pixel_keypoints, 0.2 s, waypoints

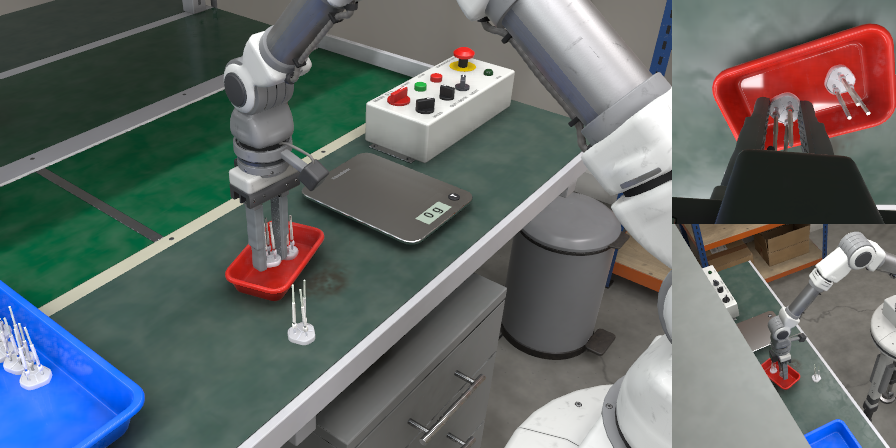R -86 41 981, 0 83 56, 71 -40 58, 24. Camera 629, 0 -82 -57

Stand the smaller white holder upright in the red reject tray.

R430446511429566518440556503
